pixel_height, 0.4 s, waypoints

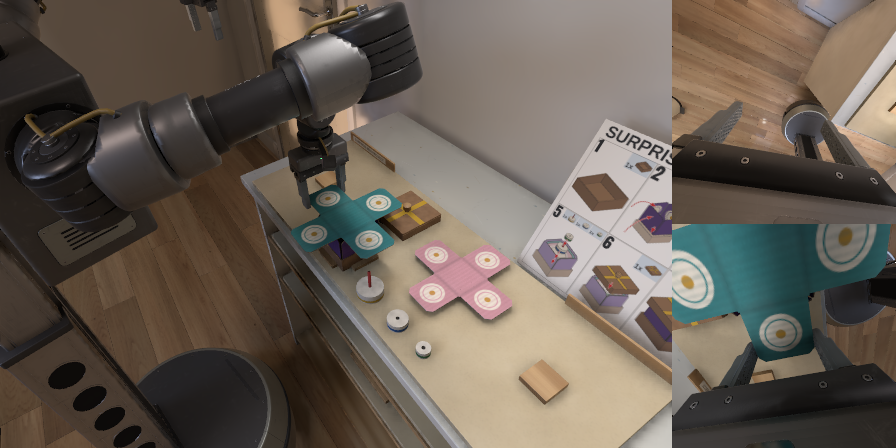R -83 591 744, 0 100 0, -86 0 -52, 74. L -387 396 1243, 0 100 0, 67 0 -75, 110. Camera 693, -7 67 74, 100 10 0

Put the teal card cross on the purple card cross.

R323194100501501500511 L206029297
